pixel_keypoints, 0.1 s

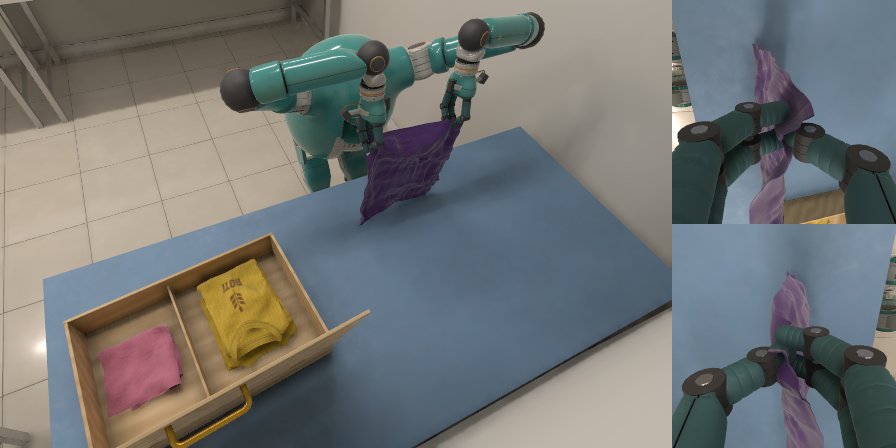R 93 -200 1015, 5 70 71, -42 -63 65, 0, tips 0 0 141, 12 2 143, -12 4 145. L 330 -284 1089, 0 73 69, 42 63 -66, 0, tips 0 3 142, 12 -4 143, -12 -5 144. Base. Camera 1030, 5 -57 -82

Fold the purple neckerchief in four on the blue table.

R532312503533378503529373503t500520486i500484491m500482489 L622277504614342504610338504t500481487i500516491m500516491
